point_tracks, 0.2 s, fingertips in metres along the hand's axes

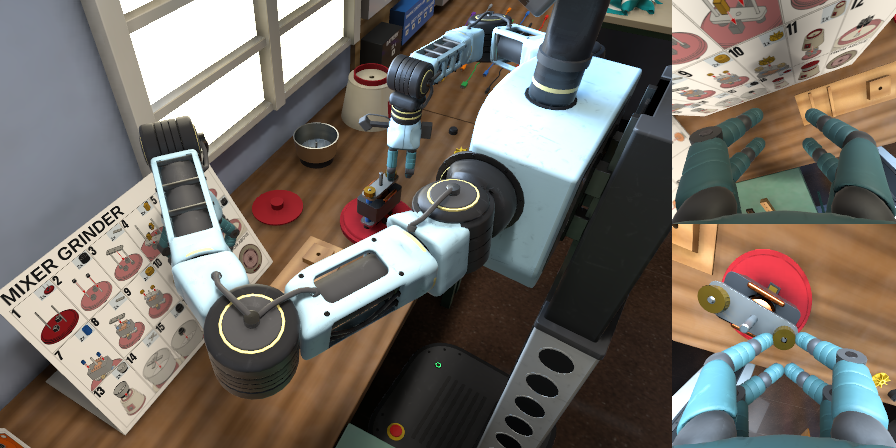R 137 -114 1081, 0 71 71, 14 -70 70, 21, tips 18 -18 131, 19 19 131, -19 8 127, -19 -8 127. L -215 53 820, 1 71 70, 76 -46 46, 43, tips 19 30 131, 19 -30 131, -19 -29 131, -19 30 131. Base. Camera 815, 0 -71 -70
0: (404.3, 122.2, 0.996)
1: (398.5, 175.8, 1.066)
2: (399.5, 163.9, 1.095)
3 thumb: (0.018, -0.018, 0.131)
4 index: (0.019, 0.019, 0.131)
5 middle: (-0.019, 0.008, 0.127)
6 ring: (-0.019, -0.008, 0.127)
10: (186.7, 200.6, 0.736)
11: (219.5, 246.1, 0.835)
12: (185.5, 265.3, 0.806)
13 thumb: (0.019, 0.030, 0.131)
14 index: (0.019, -0.030, 0.131)
15 middle: (-0.019, -0.029, 0.131)
16 ring: (-0.019, 0.030, 0.131)
base: (0.000, 0.000, 0.000)

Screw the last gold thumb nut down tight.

0: (403.2, 119.5, 1.003)
1: (403.0, 173.6, 1.072)
2: (393.1, 160.5, 1.104)
3 thumb: (0.018, -0.022, 0.131)
4 index: (0.019, 0.023, 0.131)
5 middle: (-0.019, 0.011, 0.128)
6 ring: (-0.019, -0.012, 0.128)
10: (187.0, 200.4, 0.736)
11: (219.8, 245.9, 0.835)
12: (185.7, 265.1, 0.806)
